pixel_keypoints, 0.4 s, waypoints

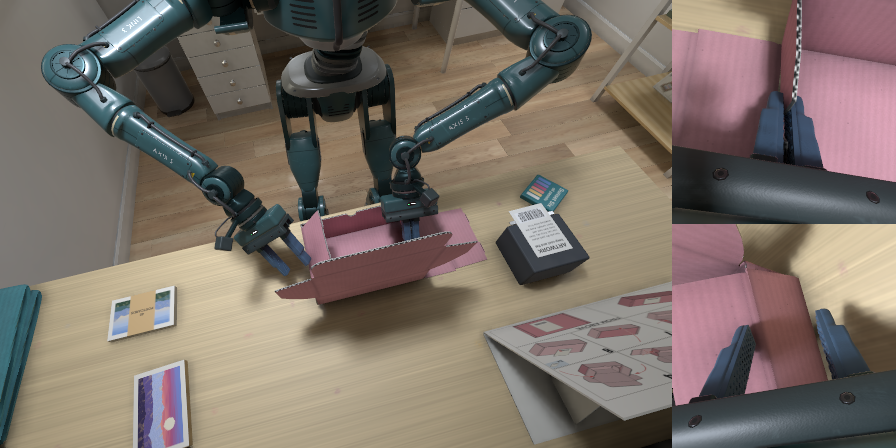R -86 82 675, 60 74 31, -76 41 49, 52. L 169 49 730, 15 93 35, -99 17 -2, 4. Base. Camera 697, -7 -50 -86

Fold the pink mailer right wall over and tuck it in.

R447493490490555520457571499 L569455503568531504575531503 B500500500
